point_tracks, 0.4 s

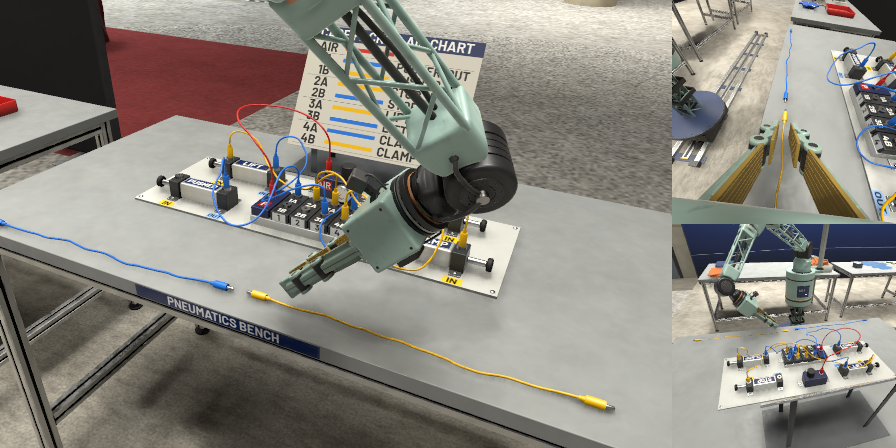R -56 85 858, -67 45 59, 40 -44 80, 21. Camera 567, 3 -87 -49
0: (351.6, 244.2, 0.787)
1: (293.3, 284.0, 0.842)
2: (305.3, 270.3, 0.875)

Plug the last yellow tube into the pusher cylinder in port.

0: (324.7, 248.0, 0.812)
1: (269.8, 286.6, 0.866)
2: (282.3, 273.2, 0.899)
